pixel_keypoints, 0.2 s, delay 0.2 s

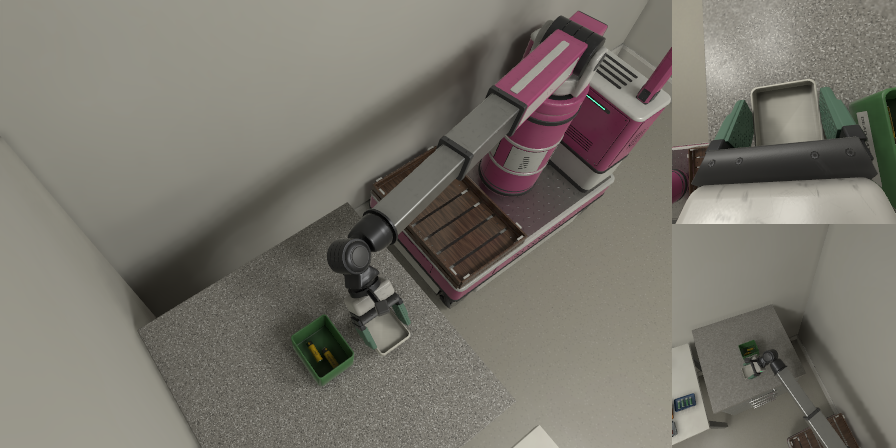R 107 224 1128, 44 86 25, -81 50 -29, 79. Camera 1145, 1 -49 -87

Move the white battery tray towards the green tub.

R509575526550626525516662527
